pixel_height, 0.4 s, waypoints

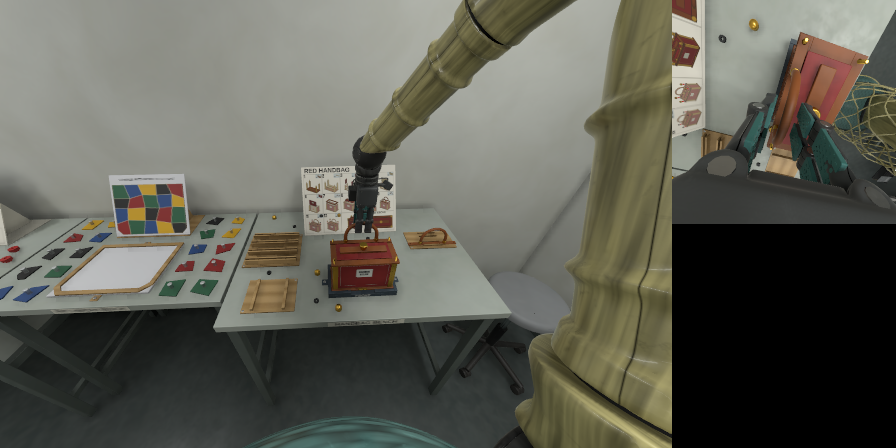R 84 425 575, -1 100 0, 6 0 -100, 30. Base. Camera 649, 0 59 80, 100 0 0

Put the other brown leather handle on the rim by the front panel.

R363213260 B500500500
